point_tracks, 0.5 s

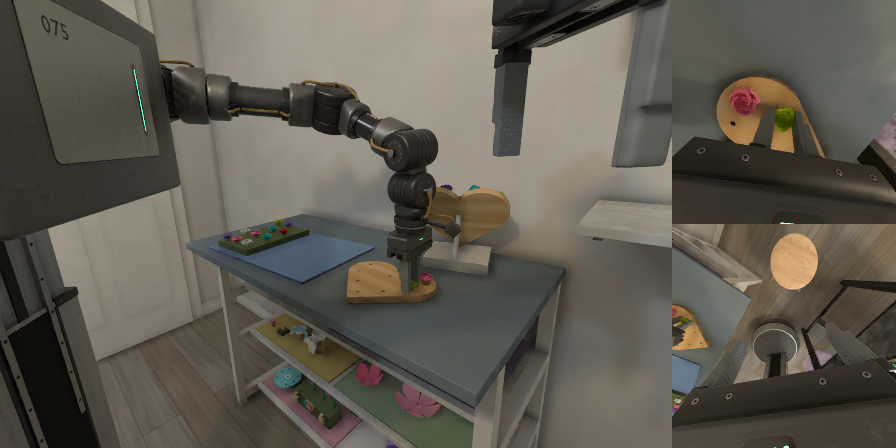R 153 -57 219, 5 96 26, 4 26 -97, 110. L 162 130 689, 4 96 26, -67 22 -71, 24. Camera 345, -5 -97 -26
0: (582.1, -65.6, 0.188)
1: (503.0, 141.1, 0.282)
2: (649.6, 142.4, 0.156)
10: (409.7, 229.9, 0.658)
11: (403.6, 286.0, 0.674)
12: (413.6, 278.9, 0.705)

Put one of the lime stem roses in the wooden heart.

0: (582.0, -65.4, 0.188)
1: (503.1, 141.2, 0.282)
2: (649.2, 142.4, 0.156)
10: (409.7, 230.0, 0.658)
11: (402.2, 287.2, 0.669)
12: (415.1, 278.1, 0.709)
